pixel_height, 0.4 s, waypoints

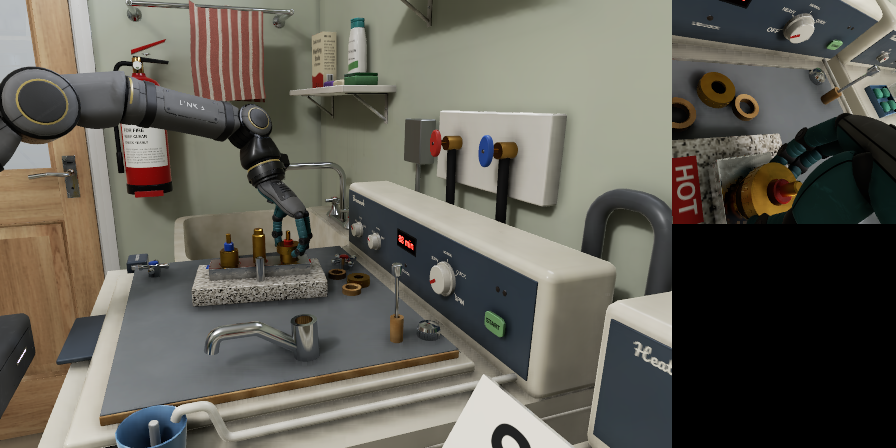R -83 242 785, -10 99 9, 74 14 -66, 35, tips 12 15 105, 20 63 106, 6 62 105. Base. Camera 335, 0 25 97, 100 0 0

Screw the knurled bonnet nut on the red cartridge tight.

R288244094500455500505t500497500i500503500m500503500 B500500500
